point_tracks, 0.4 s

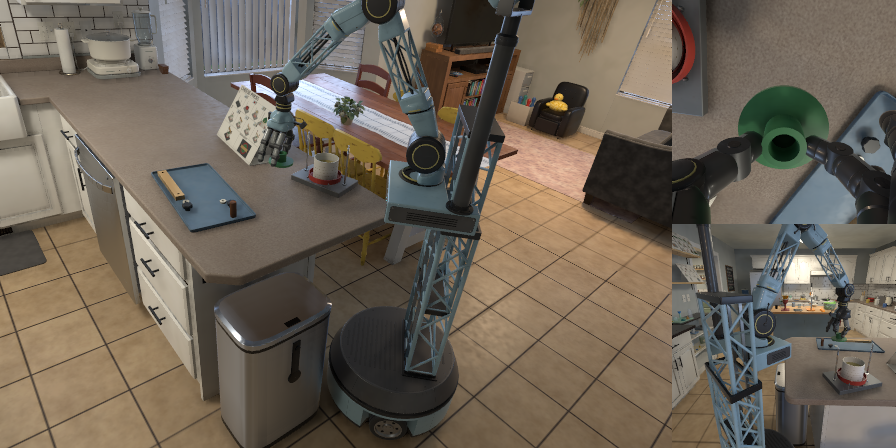R -221 -289 1795, -12 84 53, -46 43 -78, 35, tips 0 -31 175, 30 97 176, 0 28 177, -30 94 176. Base. Camera 923, 10 -85 -52
0: (281.7, 122.6, 1.732)
1: (283.9, 149.2, 1.817)
2: (276.3, 153.3, 1.774)
3: (0.000, -0.031, 0.175)
4: (0.030, 0.097, 0.176)
5: (0.000, 0.028, 0.177)
6: (-0.030, 0.094, 0.176)
base: (0.000, 0.000, 0.000)

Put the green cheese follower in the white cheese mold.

0: (304.4, 116.6, 1.796)
1: (305.2, 143.1, 1.875)
2: (299.5, 145.7, 1.844)
3: (0.000, -0.017, 0.171)
4: (0.030, 0.096, 0.176)
5: (0.000, 0.008, 0.171)
6: (-0.030, 0.095, 0.176)
